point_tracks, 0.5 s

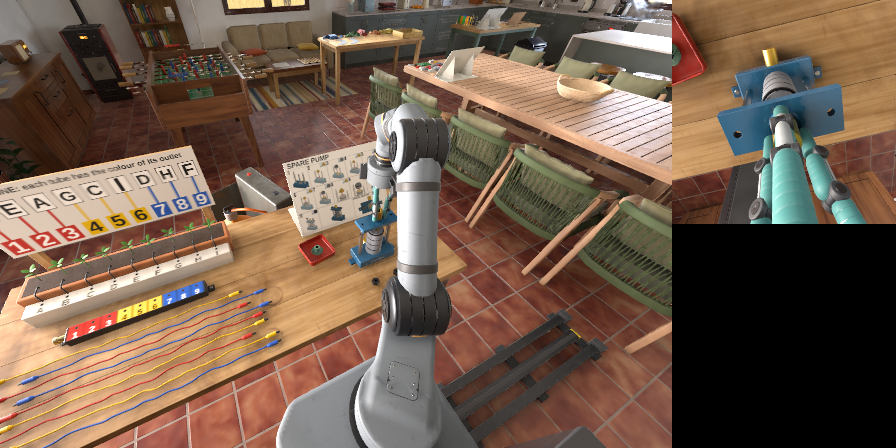R 139 -34 882, 0 71 70, 56 -58 59, 27. Camera 807, 0 -71 -70
0: (381.5, 183.2, 0.798)
1: (373.6, 216.9, 0.868)
2: (380.3, 209.0, 0.896)

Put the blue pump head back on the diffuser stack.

0: (381.0, 186.5, 0.804)
1: (374.3, 218.4, 0.879)
2: (379.0, 212.9, 0.898)
